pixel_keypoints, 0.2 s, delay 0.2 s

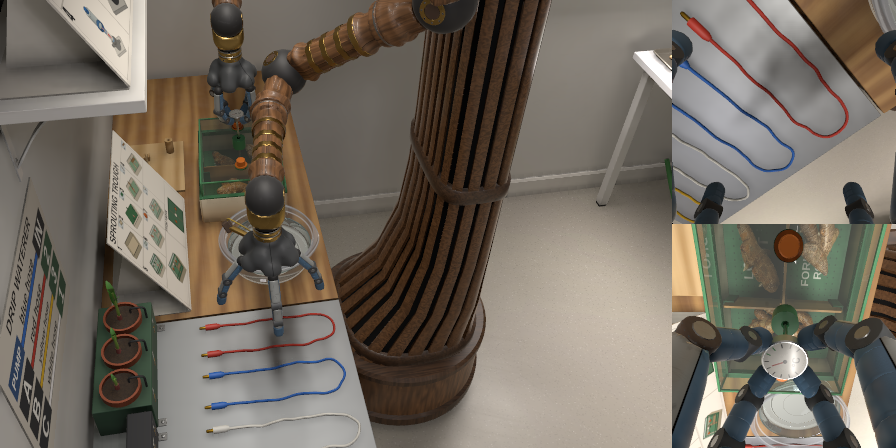R -273 -297 1915, -2 71 70, 83 40 -38, 34, tips 0 -28 178, 30 1 178, 0 25 178, -24 0 177. L -145 150 1573, -2 73 69, -21 -67 71, 195, tips 0 110 179, 110 0 179, 0 -110 179, -110 0 179. Base. Camera 2138, 2 -73 -69

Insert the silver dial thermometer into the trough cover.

R396285503394337502405344505t500530482i457497471m502459471r537499474 L432543500 B500500500
